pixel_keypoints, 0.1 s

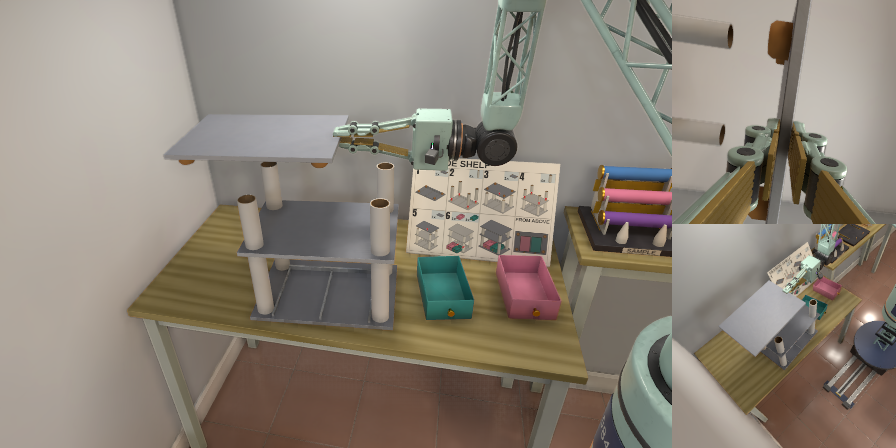R 18 -202 1082, -99 -6 15, -4 -84 -54, 10. Base. Camera 876, -5 -84 -54

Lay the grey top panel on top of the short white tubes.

R558372501507374497506363502 B447500500
